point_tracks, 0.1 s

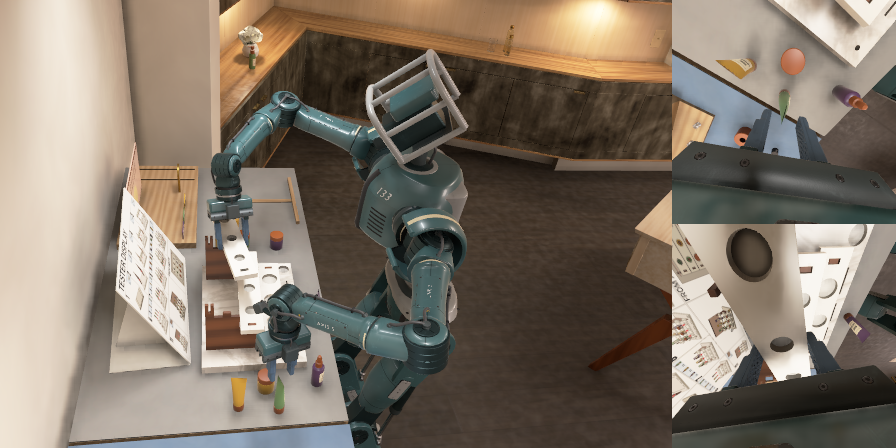R -273 50 1633, 3 96 29, 93 -14 35, 58. L -123 330 1380, -10 82 57, 87 -21 45, 36. Base. Camera 1188, 10 -81 -58
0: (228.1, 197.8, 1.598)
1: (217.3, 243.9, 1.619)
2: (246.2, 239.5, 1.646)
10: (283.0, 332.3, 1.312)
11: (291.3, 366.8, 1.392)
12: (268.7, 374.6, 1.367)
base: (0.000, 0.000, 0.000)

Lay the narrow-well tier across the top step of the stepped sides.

0: (225.5, 206.6, 1.554)
1: (214.2, 252.8, 1.579)
2: (240.7, 250.7, 1.596)
10: (283.0, 332.4, 1.312)
11: (291.3, 366.8, 1.392)
12: (268.7, 374.7, 1.367)
